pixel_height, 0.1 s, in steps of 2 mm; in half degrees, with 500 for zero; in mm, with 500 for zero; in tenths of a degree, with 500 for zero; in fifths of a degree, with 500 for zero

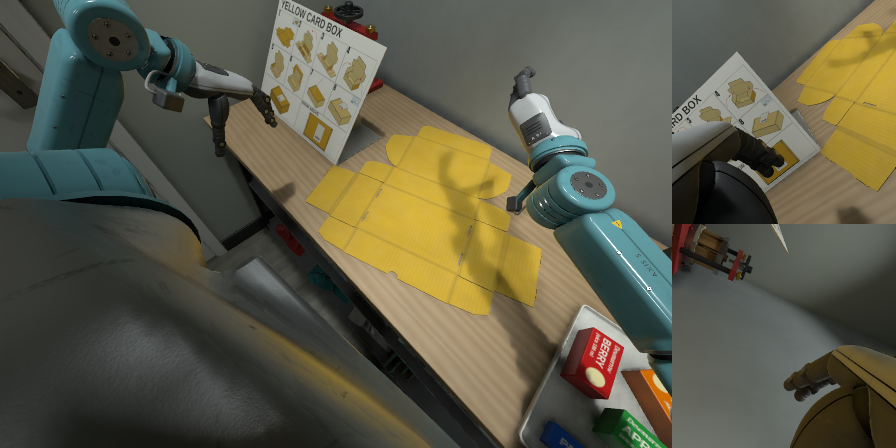R 372 269 421, 68 17 72, -60 -43 67, 96, tips 15 -12 123, 21 106 124, 4 106 125. L -167 309 392, 0 100 0, -68 0 -74, 96, tips 15 12 123, 21 -106 124, 4 -106 125. Base. Head 43 58. Camera 1287, 0 85 53, 100 0 0

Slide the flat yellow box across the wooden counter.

R566129487496534552500t500500500i500500500m500500500 L246134489 B500500500
